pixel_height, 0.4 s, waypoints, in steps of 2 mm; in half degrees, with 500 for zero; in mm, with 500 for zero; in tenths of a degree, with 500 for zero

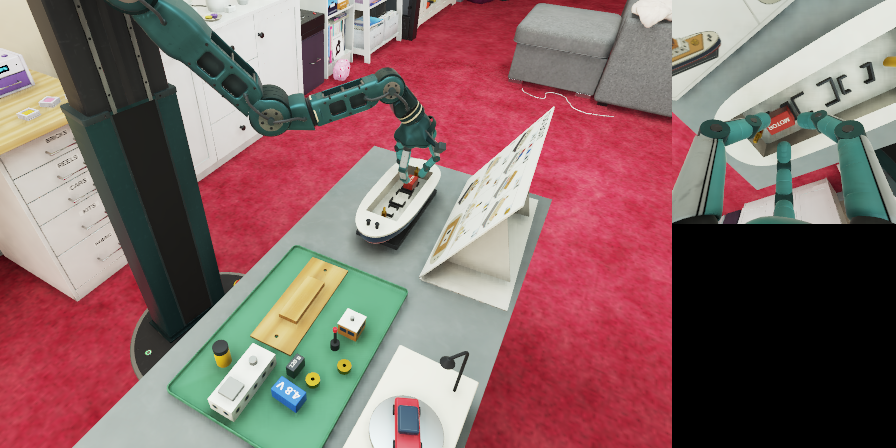R 195 638 934, 3 100 1, -100 3 1, 38, tips 0 -27 152, 23 13 152, -24 14 152. Base. Camera 1516, 1 66 75, 100 -1 0

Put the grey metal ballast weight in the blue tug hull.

R390179447496524458503t500499500i501501500m498501500 B500500500
